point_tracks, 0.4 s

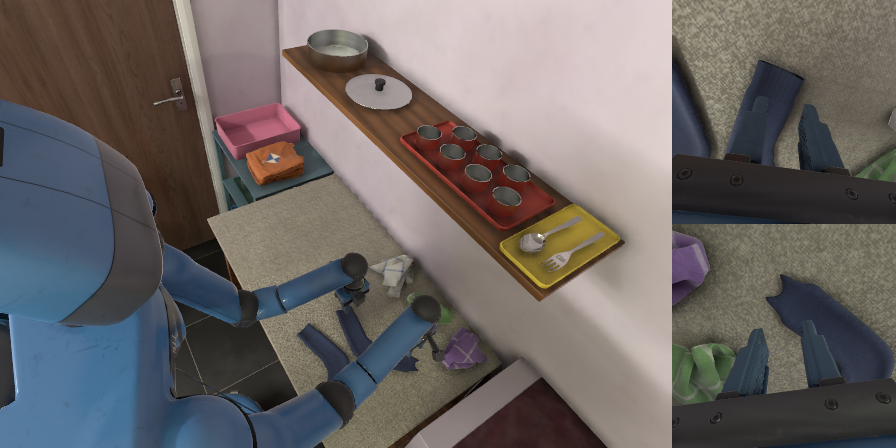R 226 362 1134, 1 66 75, -82 43 -37, 34. L 46 257 1221, -2 63 77, 83 -43 36, 32. Base. Camera 1147, 7 -66 -75
0: (418.4, 327.7, 1.044)
1: (418.8, 341.3, 1.144)
2: (405.1, 351.4, 1.124)
10: (351.5, 284.9, 1.128)
11: (356.3, 300.1, 1.230)
12: (343.0, 308.3, 1.211)
base: (0.000, 0.000, 0.000)

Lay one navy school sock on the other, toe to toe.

0: (425.1, 331.5, 1.057)
1: (421.4, 345.3, 1.157)
2: (408.9, 354.3, 1.136)
10: (357.0, 281.9, 1.148)
11: (358.8, 298.7, 1.248)
12: (346.5, 306.0, 1.227)
